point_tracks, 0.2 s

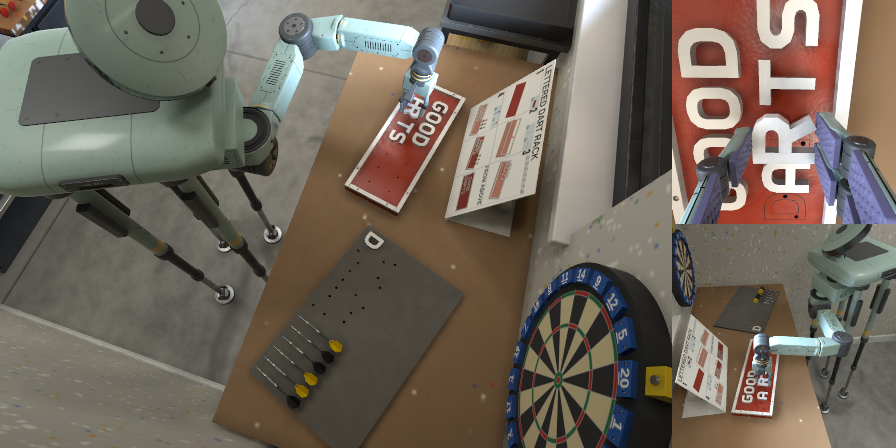R 244 -367 1239, 2 37 93, -86 -47 21, 49. Base. Camera 1096, -3 -37 -93
0: (418.8, 80.0, 1.128)
1: (422.0, 111.5, 1.232)
2: (402.4, 102.6, 1.247)
base: (0.000, 0.000, 0.000)

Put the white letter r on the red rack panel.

0: (418.6, 80.7, 1.142)
1: (419.9, 110.7, 1.248)
2: (404.5, 103.6, 1.260)
